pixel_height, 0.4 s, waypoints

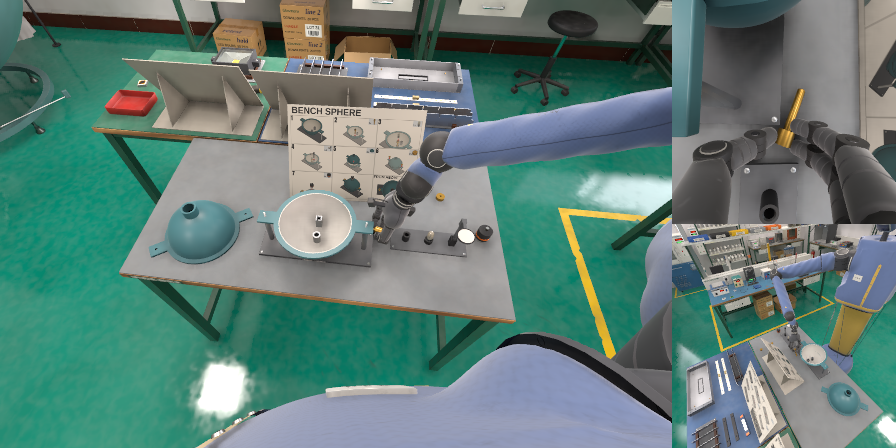R 131 845 565, -23 96 14, 14 -11 98, 16, tips 0 -20 176, 15 17 178, -15 19 178. Head -13 55. Camera 871, 0 82 57, 100 0 0

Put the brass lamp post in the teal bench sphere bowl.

R378227032500500500484t500506498i500493498m500494498
